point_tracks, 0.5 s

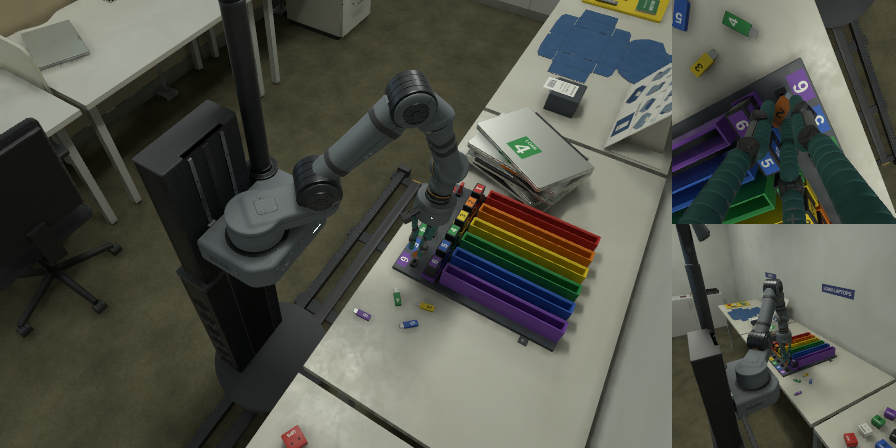R 230 65 1336, -12 68 72, -95 -29 12, 21. Base. Camera 1192, 0 -61 -79
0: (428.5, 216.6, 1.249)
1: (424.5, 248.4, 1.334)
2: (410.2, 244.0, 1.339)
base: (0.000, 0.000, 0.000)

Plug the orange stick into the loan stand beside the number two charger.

0: (430.6, 184.6, 1.322)
1: (437.0, 217.5, 1.395)
2: (430.3, 216.5, 1.404)
